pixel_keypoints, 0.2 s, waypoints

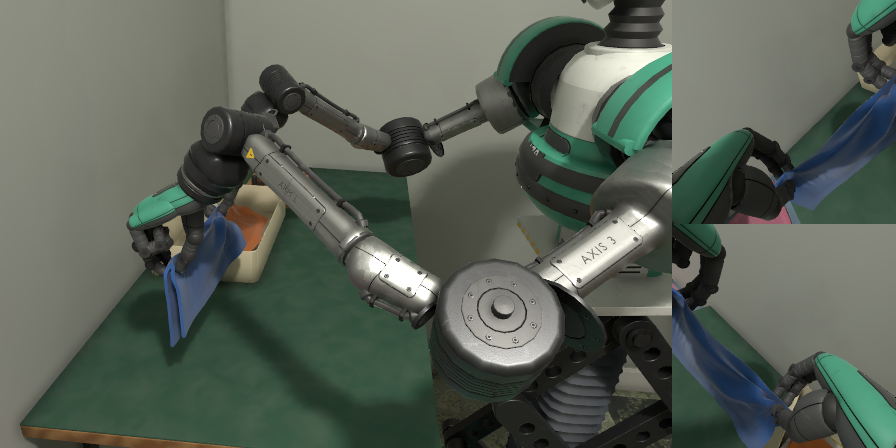R -195 -27 841, -5 89 46, -100 -1 -9, 4, tips 17 41 122, 24 62 125, 6 60 125, -10 43 56, -22 42 51. L -213 55 672, -5 90 43, 97 15 -20, 4, tips 16 -41 122, 24 -60 125, 6 -60 124, -10 -43 56, -22 -42 51. Base. Camera 557, 4 -90 -44

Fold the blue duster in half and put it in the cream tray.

R378373500388477500376477500t500510497i499493498m500493497r500500500l501499501 L332435501346563503334559501t500491497i499507498m500505497r500500500l501501501 B500500500
